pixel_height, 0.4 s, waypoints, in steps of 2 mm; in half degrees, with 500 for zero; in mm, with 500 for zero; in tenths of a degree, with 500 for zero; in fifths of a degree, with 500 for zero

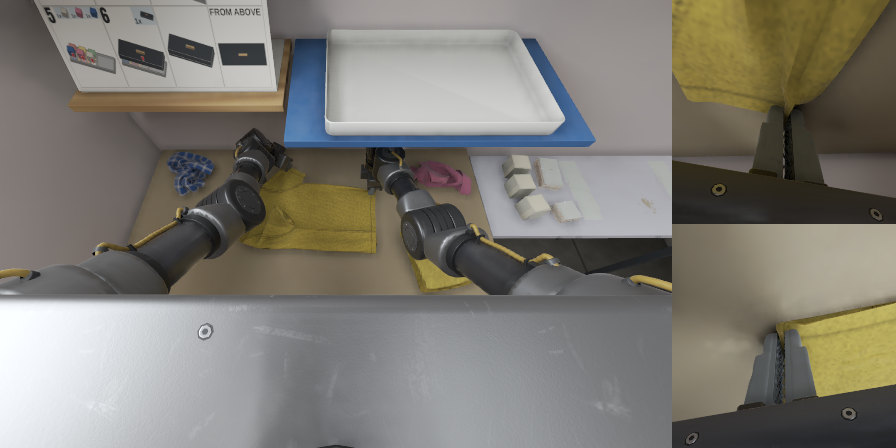R 123 746 496, 0 100 -5, -4 -5 -100, 4. L -176 743 603, 28 88 38, -84 3 54, 4. Base. Head 0 64. Camera 1520, 0 90 44, 100 0 0

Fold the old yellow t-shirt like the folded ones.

R370190385500500500497 L287165387499500500502 B500500500 E500500
